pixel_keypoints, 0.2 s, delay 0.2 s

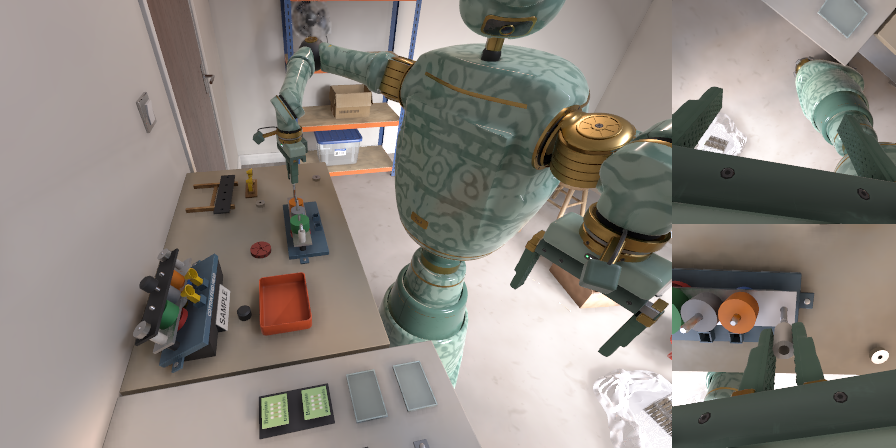R -128 -139 959, -2 77 64, -44 -58 68, 17. L 297 113 425, -2 77 63, -54 -54 65, 110. Base. Camera 1528, 2 -77 -63

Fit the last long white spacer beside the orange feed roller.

R455377507458435510455429503 L772526500 B500500500
